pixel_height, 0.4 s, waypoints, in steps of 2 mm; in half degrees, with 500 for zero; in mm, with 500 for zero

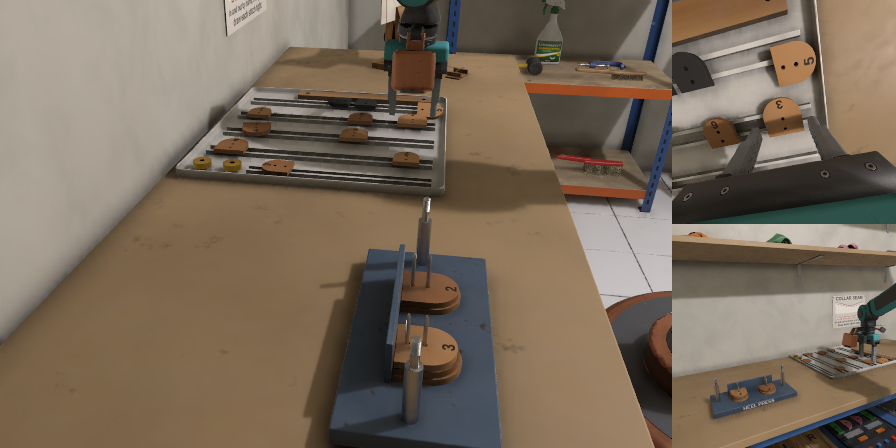R 145 371 1111, 0 100 0, 99 0 -16, 64. Camera 1213, 0 48 87, 100 -1 0

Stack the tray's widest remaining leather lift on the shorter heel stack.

R411116413500500500500
